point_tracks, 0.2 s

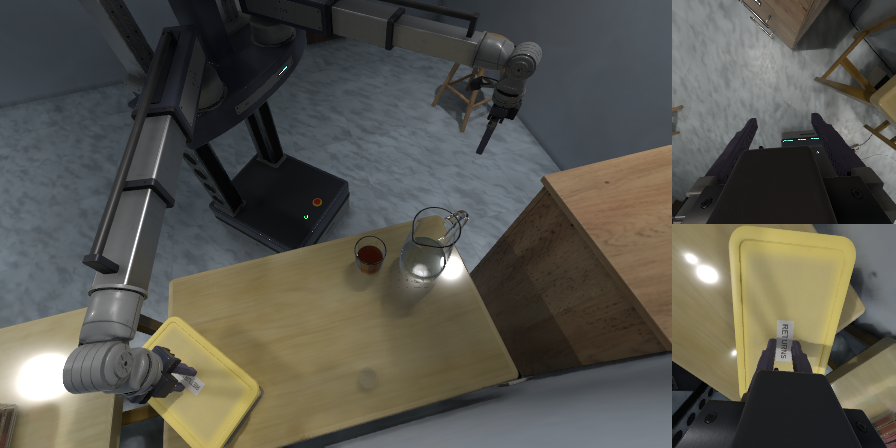R -307 314 627, 6 50 86, -56 73 -39, 22. L 434 -245 900, 6 50 86, -52 75 -40, 80. Camera 795, -6 -50 -86
0: (149.2, 373.0, 0.524)
1: (191.3, 368.7, 0.635)
2: (175.8, 387.8, 0.619)
10: (501.1, 104.4, 0.796)
11: (478.8, 150.1, 0.879)
12: (490.0, 127.9, 0.920)

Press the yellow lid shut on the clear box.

0: (150.1, 372.8, 0.526)
1: (191.9, 368.6, 0.637)
2: (176.5, 387.6, 0.621)
10: (500.5, 105.0, 0.798)
11: (478.3, 150.6, 0.881)
12: (489.5, 128.4, 0.921)
